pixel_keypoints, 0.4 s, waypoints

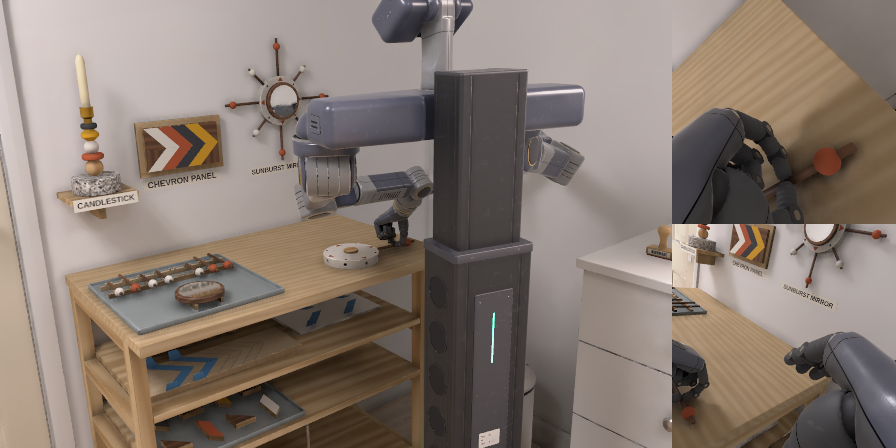R 358 -144 1909, -50 87 -5, -85 -47 23, 96, tips 15 -12 123, 21 106 124, 4 106 125, -13 107 122, -28 104 102. L 166 67 1841, 4 96 27, 58 20 -79, 0, tips 19 -38 106, 21 -54 108, 7 -45 63, -10 -43 56, -22 -42 51. Base. Camera 580, -3 -96 -27

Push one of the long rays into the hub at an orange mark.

R640373500 L556473499t502490495i500512491m500500500r500500500l500500500
